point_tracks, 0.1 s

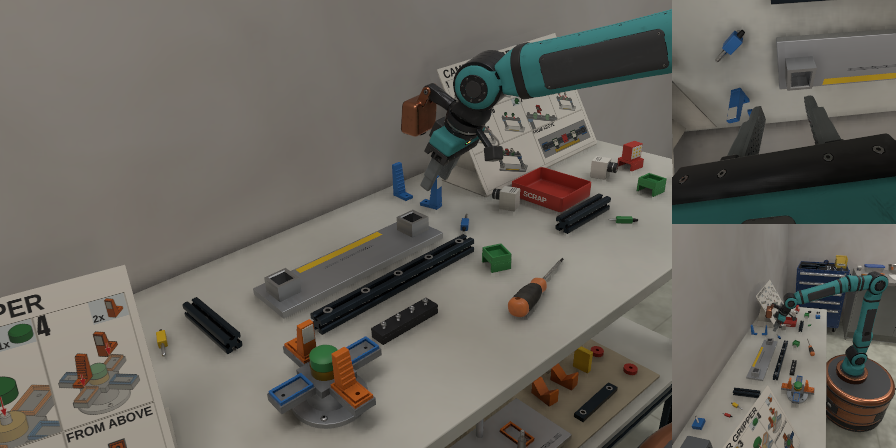R 192 -89 1180, -25 67 70, -67 40 -63, 48. Camera 620, -9 -88 -47
0: (459.6, 128.0, 1.096)
1: (445.0, 170.7, 1.201)
2: (424.9, 183.2, 1.158)

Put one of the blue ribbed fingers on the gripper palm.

0: (468.2, 117.4, 1.171)
1: (452.7, 158.4, 1.275)
2: (434.8, 169.9, 1.231)
